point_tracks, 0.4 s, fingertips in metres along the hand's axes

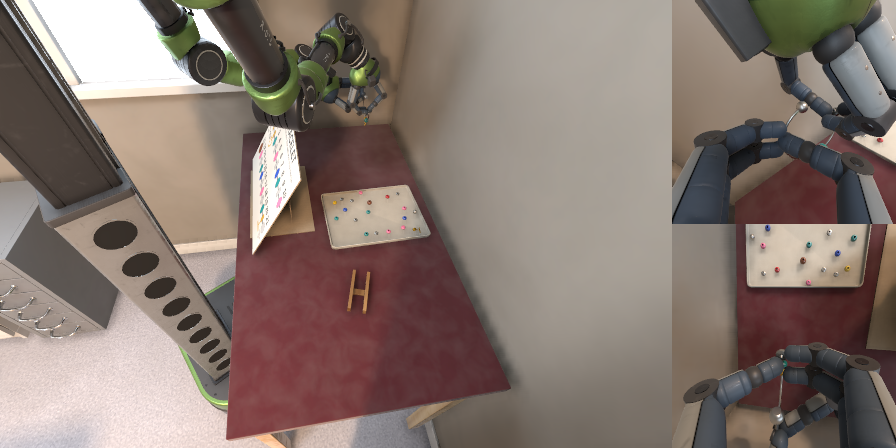R 97 -342 958, 13 74 65, -95 28 -13, 0, tips 0 -9 129, 12 9 131, -12 5 130. L 90 -398 985, 97 26 -1, -25 95 -18, 0, tips 0 3 129, 12 -6 132, -12 -6 132. Base. Camera 732, 2 -64 -77
0: (363.6, 70.5, 0.880)
1: (369.4, 111.2, 0.959)
2: (363.3, 112.8, 0.957)
3 thumb: (0.000, -0.009, 0.129)
4 index: (0.012, 0.009, 0.131)
5 middle: (-0.012, 0.005, 0.130)
10: (326.8, 87.6, 0.986)
11: (362.6, 100.0, 0.983)
12: (364.1, 94.5, 0.987)
13 thumb: (0.000, 0.003, 0.129)
14 index: (0.012, -0.006, 0.132)
15 middle: (-0.012, -0.006, 0.132)
base: (0.000, 0.000, 0.000)

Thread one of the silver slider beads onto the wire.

0: (363.6, 70.5, 0.880)
1: (370.1, 111.1, 0.960)
2: (362.7, 112.9, 0.957)
3 thumb: (0.000, -0.012, 0.129)
4 index: (0.012, 0.012, 0.131)
5 middle: (-0.012, 0.008, 0.130)
10: (326.7, 87.5, 0.986)
11: (362.6, 100.0, 0.983)
12: (364.1, 94.4, 0.987)
13 thumb: (0.000, -0.003, 0.125)
14 index: (0.012, 0.000, 0.128)
15 middle: (-0.012, 0.000, 0.128)
base: (0.000, 0.000, 0.001)
